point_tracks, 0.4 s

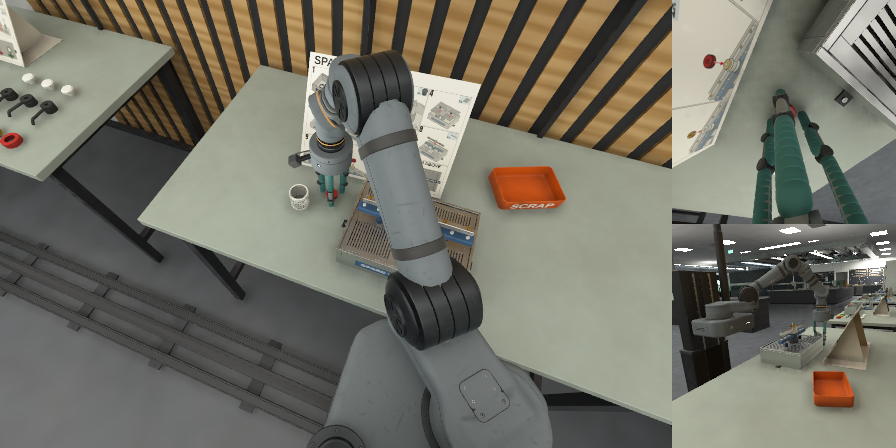R -11 -87 902, 0 49 87, 83 49 -27, 46. Base. Camera 1579, 0 -49 -87
0: (330.5, 163.9, 0.797)
1: (321.3, 186.4, 0.911)
2: (341.0, 197.4, 0.892)
base: (0.000, 0.000, 0.000)

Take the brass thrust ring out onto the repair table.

0: (330.9, 160.1, 0.783)
1: (321.5, 183.6, 0.897)
2: (341.5, 194.6, 0.879)
